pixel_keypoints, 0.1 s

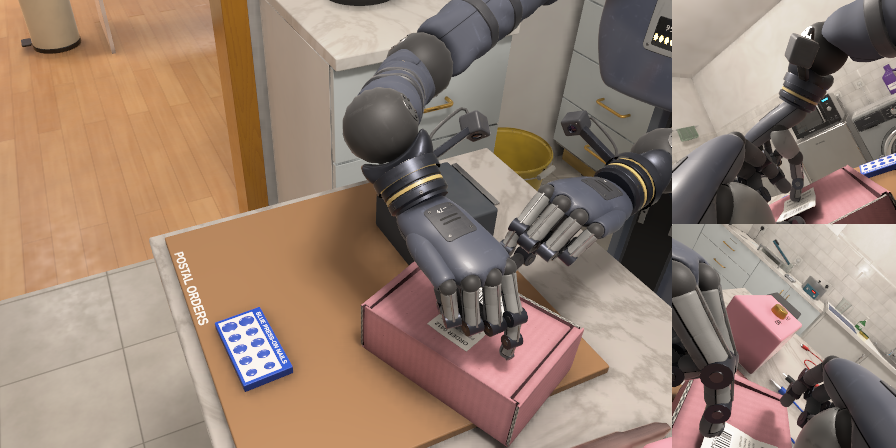R 141 103 616, 17 90 40, 50 27 -83, 31, tips 16 15 124, 15 79 125, 6 43 74, -10 40 66, -21 39 59. L 182 38 676, -65 74 18, 49 23 84, 13, tips 15 -27 125, 15 -66 125, 7 -43 74, -10 -40 66, -21 -39 59. Base. Camera 574, -2 -78 -63

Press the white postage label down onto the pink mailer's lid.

R627506511620653514661691503t491491500i500500500m500500500r500500500l500500499 L750429500672559498665553503t500500500i500500500m500500499r500500500l500500500 B500500500
